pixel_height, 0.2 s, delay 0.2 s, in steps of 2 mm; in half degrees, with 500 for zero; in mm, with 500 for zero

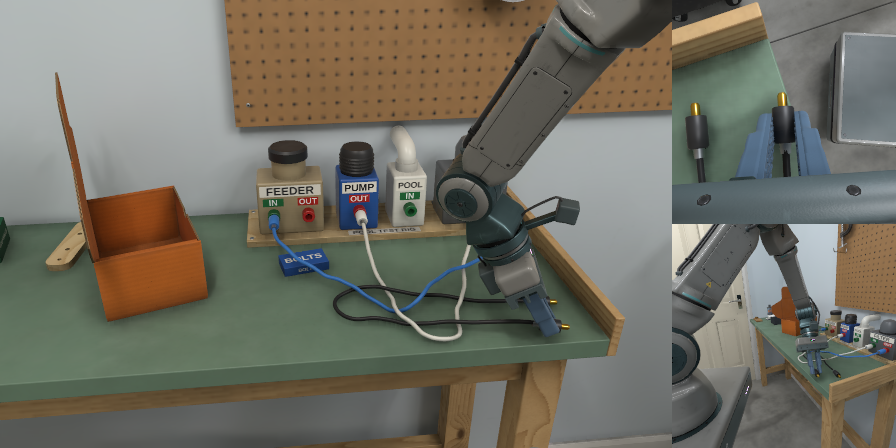R 277 482 643, 52 85 -7, -14 0 -99, 16. Camera 1333, 0 46 89, 100 1 0

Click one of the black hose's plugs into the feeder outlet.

R531276455501472499484
